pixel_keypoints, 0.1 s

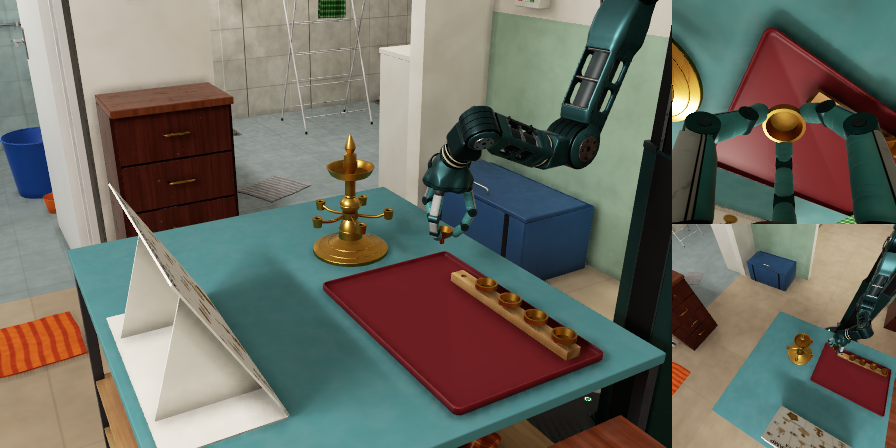R 217 11 1393, -4 92 40, 49 37 -79, 34, tips 0 -26 152, 22 13 152, -21 12 152. Base. Camera 677, -1 -92 -40

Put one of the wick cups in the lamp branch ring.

R588398526578474521588484529t500525488i469481480m530483481
